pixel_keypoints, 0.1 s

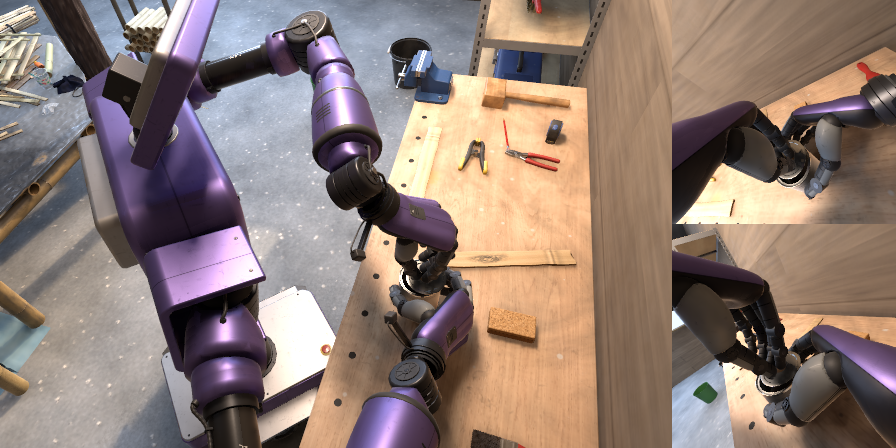R 213 152 1149, -25 -31 92, 94 -31 15, 96, tips 27 20 218, 36 140 220, 7 144 219, -22 142 213, -48 156 191. L 209 118 1091, 8 63 77, -100 7 4, 0, tips 26 -68 218, 36 -92 220, 7 -91 219, -22 -92 213, -48 -95 191. Camera 1086, -8 -62 -78

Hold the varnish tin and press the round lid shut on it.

R603621500564596500600577498t501528497i500483499m501490498r500495499l500501499 L587529503580572503588571503t501494498i500504498m500502499r500500500l500500500
